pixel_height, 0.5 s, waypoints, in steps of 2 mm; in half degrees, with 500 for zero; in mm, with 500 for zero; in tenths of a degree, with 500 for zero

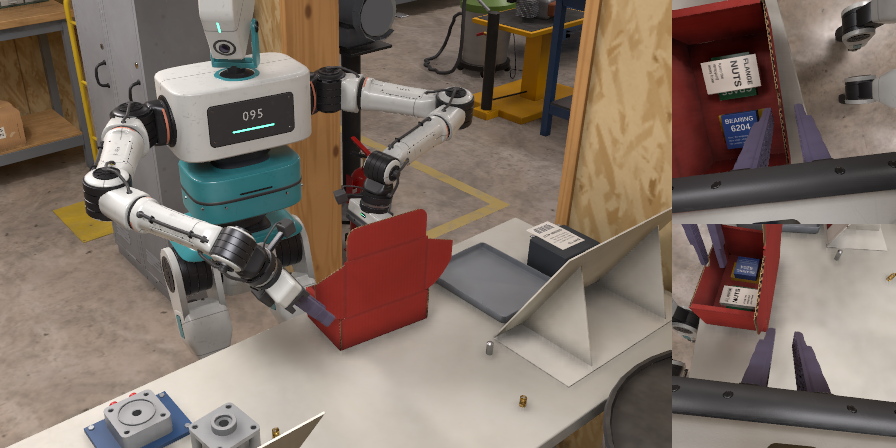R -40 852 1185, 54 77 35, 51 3 -86, 25. L 39 936 1438, -18 98 -11, -50 0 86, 30. Base. Camera 1812, -1 49 87, 100 2 0

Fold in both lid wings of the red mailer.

R321312480500500500500 L359276438500500500470 B500500500
